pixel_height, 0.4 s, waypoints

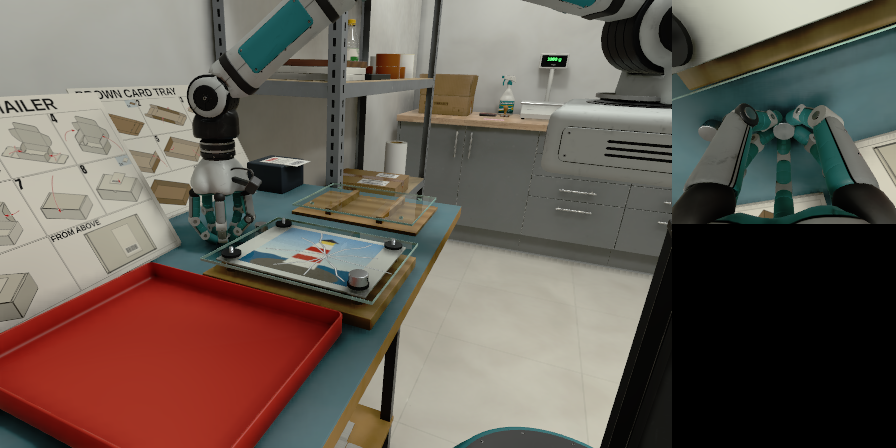R -203 300 744, 0 100 1, -99 0 11, 20, tips 0 -18 146, 17 -5 146, 11 15 145, -11 15 146, -18 -6 146. Base. Camera 315, 1 34 94, 100 -3 0

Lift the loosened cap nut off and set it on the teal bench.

R223235014499499500502t500499500i501500500m501500501r500501500l499500500 B500500500
